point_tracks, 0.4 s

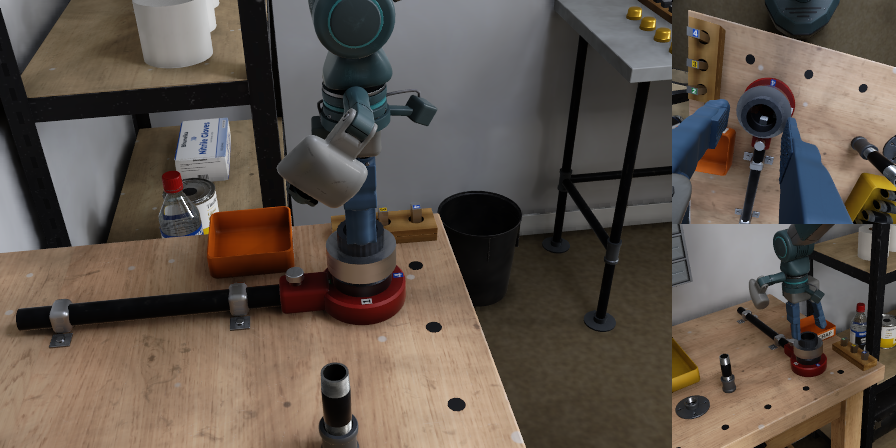R 28 7 838, 6 83 55, 3 55 -83, 65. Camera 594, -5 -83 -55
0: (355.3, 131.6, 0.771)
1: (357.9, 208.5, 0.873)
2: (362.4, 251.6, 0.803)

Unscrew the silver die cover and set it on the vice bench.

0: (356.0, 145.8, 0.780)
1: (358.5, 220.3, 0.882)
2: (362.9, 264.0, 0.812)
